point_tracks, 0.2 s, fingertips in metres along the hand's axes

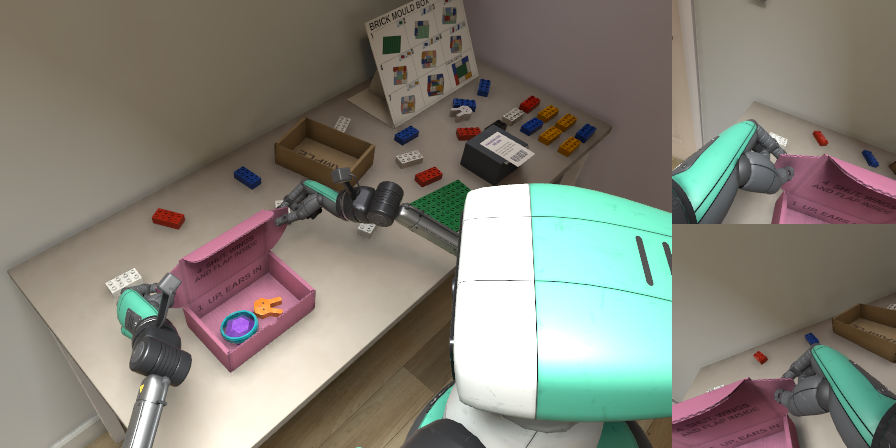R -109 -11 1093, -81 54 23, -28 -70 65, 0, tips 14 42 124, 16 54 126, 7 45 63, -10 43 56, -22 41 51. L -291 113 967, 22 -17 96, 95 25 -17, 0, tips 15 -40 124, 17 -52 126, 6 -45 63, -10 -42 57, -22 -42 51. Base. Camera 945, 5 -69 -73
0: (329.1, 183.0, 1.066)
1: (279.9, 220.8, 1.087)
2: (277.7, 213.6, 1.100)
3 thumb: (0.014, 0.042, 0.124)
4 index: (0.016, 0.054, 0.126)
5 middle: (0.007, 0.045, 0.063)
6 ring: (-0.010, 0.043, 0.056)
7 little: (-0.022, 0.041, 0.051)
10: (124.6, 311.6, 0.852)
11: (170.1, 290.8, 0.966)
12: (159.6, 287.7, 0.969)
13 thumb: (0.015, -0.040, 0.124)
14 index: (0.017, -0.052, 0.126)
15 middle: (0.006, -0.045, 0.063)
16 ring: (-0.010, -0.042, 0.057)
17 little: (-0.022, -0.042, 0.051)
base: (0.000, 0.000, 0.000)

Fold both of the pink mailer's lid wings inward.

0: (332.2, 191.8, 1.050)
1: (280.3, 224.2, 1.081)
2: (279.6, 216.8, 1.095)
3 thumb: (0.017, 0.058, 0.118)
4 index: (0.019, 0.038, 0.119)
6 ring: (-0.010, 0.042, 0.056)
7 little: (-0.021, 0.041, 0.051)
10: (139.4, 316.0, 0.849)
11: (174.8, 291.9, 0.966)
12: (163.5, 290.2, 0.967)
13 thumb: (0.017, -0.057, 0.117)
14 index: (0.019, -0.036, 0.119)
16 ring: (-0.010, -0.043, 0.056)
17 little: (-0.021, -0.041, 0.052)
